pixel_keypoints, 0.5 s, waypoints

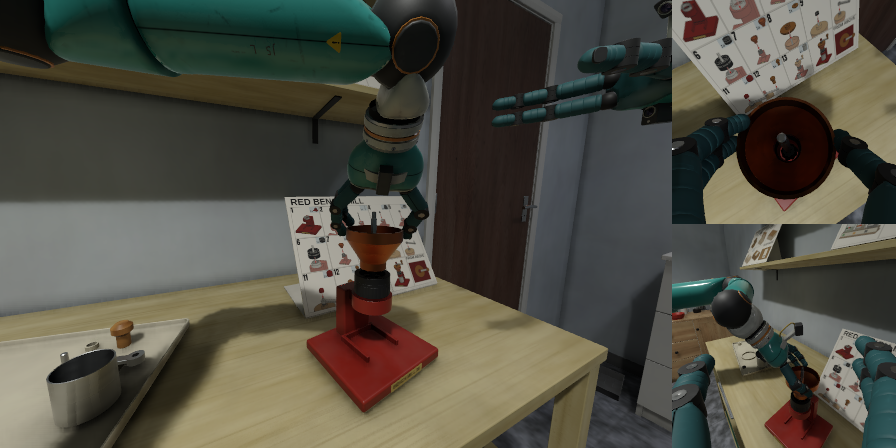R 228 -146 251, -98 5 21, 19 -19 96, 126, tips 0 -75 146, 12 74 147, -12 74 147. L 60 5 358, 1 67 74, 98 13 -12, 79, tips 0 52 146, 12 -39 146, -12 -48 147. Base. Camera 275, 0 -99 -14

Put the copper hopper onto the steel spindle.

R840275497762253499667333499 L547417506562517507510506502t500489500i500504499m500514500
